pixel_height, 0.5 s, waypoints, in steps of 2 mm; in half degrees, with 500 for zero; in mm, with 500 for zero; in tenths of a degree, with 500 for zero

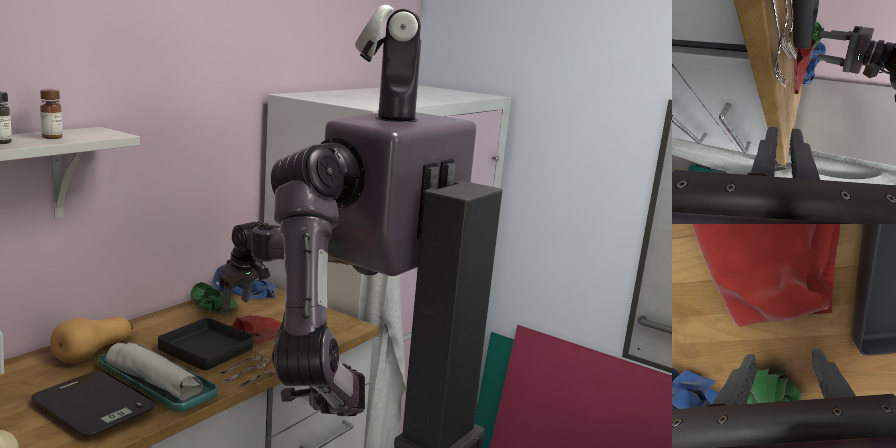R -227 765 1861, -16 96 22, -65 7 -76, 60. L -10 795 1542, -25 21 94, -5 -98 20, 14. Base. Camera 1708, 2 27 96, 100 -6 0

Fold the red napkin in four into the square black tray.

R236307458494499503500 L311369456 B500500500
